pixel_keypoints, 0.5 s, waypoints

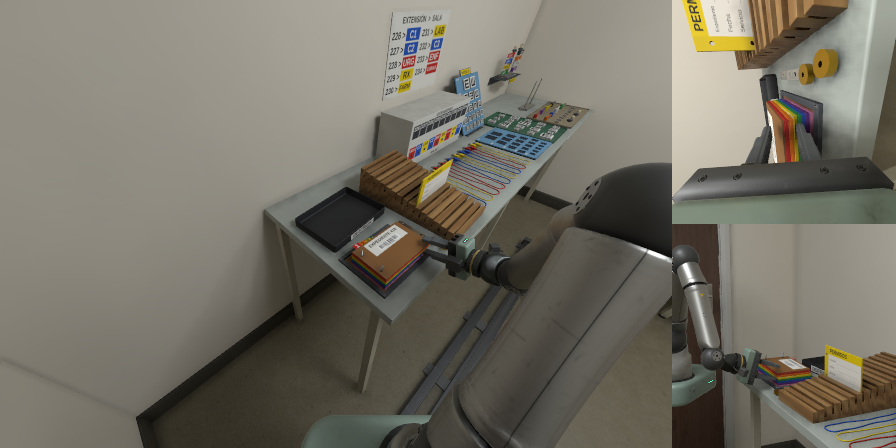R 265 64 727, -64 -24 73, 21 86 47, 34. Base. Head 0 42. Camera 588, 0 -74 -67

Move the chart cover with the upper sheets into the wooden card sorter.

R632546488589514488589534485 B500500500
